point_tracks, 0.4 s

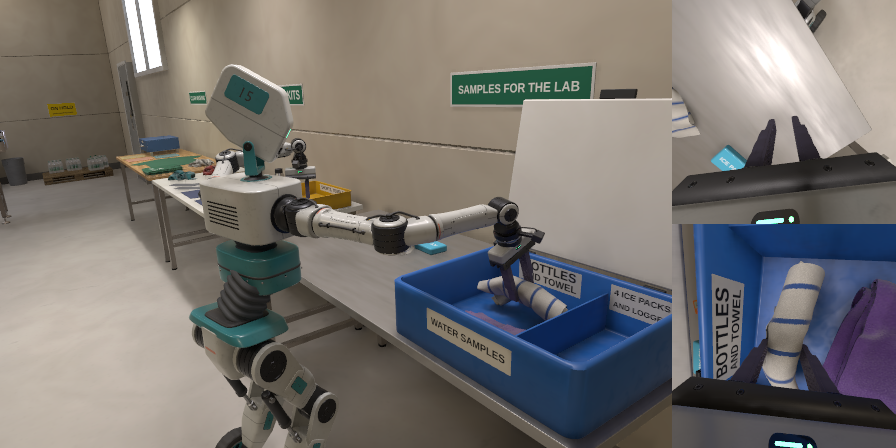R 513 181 1343, 35 83 44, -77 52 -37, 58. L -142 -82 2115, 6 96 28, -100 7 -1, 30. Base. Camera 687, -7 -96 -28
0: (512.1, 253.6, 1.291)
1: (529.3, 280.4, 1.358)
2: (511.6, 296.4, 1.329)
10: (300.0, 177.1, 2.082)
11: (296.5, 204.6, 2.115)
12: (308.0, 203.9, 2.116)
base: (0.000, 0.000, 0.000)

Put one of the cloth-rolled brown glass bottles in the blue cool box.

0: (512.3, 254.3, 1.293)
1: (528.6, 282.0, 1.357)
2: (513.1, 296.0, 1.333)
10: (299.9, 177.1, 2.082)
11: (296.5, 204.7, 2.115)
12: (308.0, 203.9, 2.116)
